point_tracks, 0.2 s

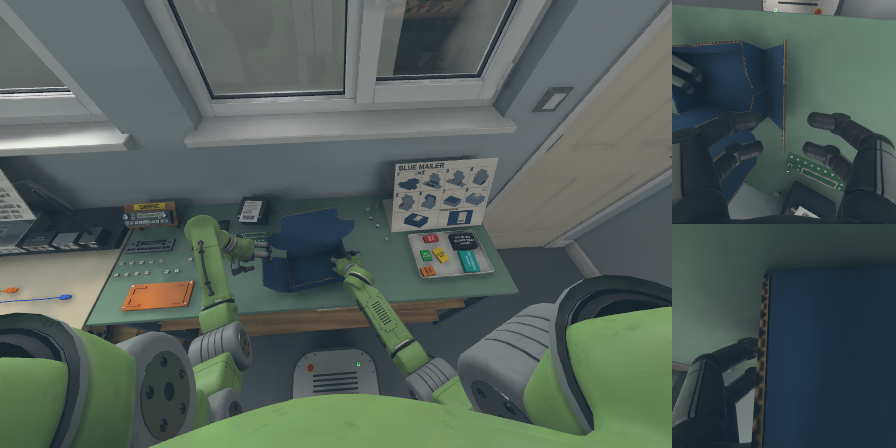R 32 138 919, -15 -15 98, -98 17 -13, 5, tips 18 -12 129, 18 9 126, -18 10 127, -18 -12 129. L -268 134 800, 34 46 82, -91 36 18, 45, tips 18 31 131, 18 -30 131, -18 -30 131, -18 29 131. Base. Camera 859, 0 -56 -83
0: (348.9, 266.7, 0.802)
1: (345.6, 256.1, 0.921)
2: (339.7, 257.3, 0.918)
3: (0.018, -0.012, 0.129)
4: (0.018, 0.009, 0.126)
5: (-0.018, 0.010, 0.127)
6: (-0.018, -0.012, 0.129)
10: (236.4, 247.9, 0.702)
11: (252.3, 263.5, 0.805)
12: (267.9, 257.4, 0.794)
13: (0.018, 0.031, 0.131)
14: (0.018, -0.030, 0.131)
15: (-0.018, -0.030, 0.131)
16: (-0.018, 0.029, 0.131)
base: (0.000, 0.000, 0.000)

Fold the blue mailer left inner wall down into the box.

0: (350.2, 270.2, 0.813)
1: (346.5, 257.9, 0.930)
2: (341.8, 258.8, 0.928)
3: (0.018, -0.004, 0.124)
4: (0.018, -0.002, 0.121)
5: (-0.018, 0.001, 0.122)
6: (-0.018, 0.003, 0.120)
10: (224.3, 253.1, 0.720)
11: (241.1, 267.8, 0.823)
12: (256.1, 262.0, 0.812)
13: (0.018, 0.030, 0.131)
14: (0.018, -0.031, 0.131)
15: (-0.018, -0.031, 0.131)
16: (-0.018, 0.031, 0.131)
